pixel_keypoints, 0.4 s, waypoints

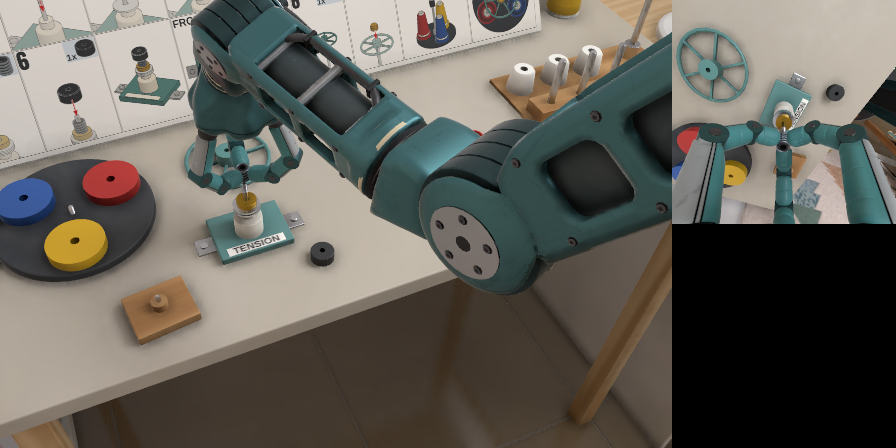R -102 -51 789, -2 67 75, 31 71 -63, 10, tips 0 -14 136, 11 6 136, -12 7 136. Camera 648, 1 -67 -74

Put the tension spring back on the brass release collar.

R398309508406429502411446510t500503498i495496496m507496496
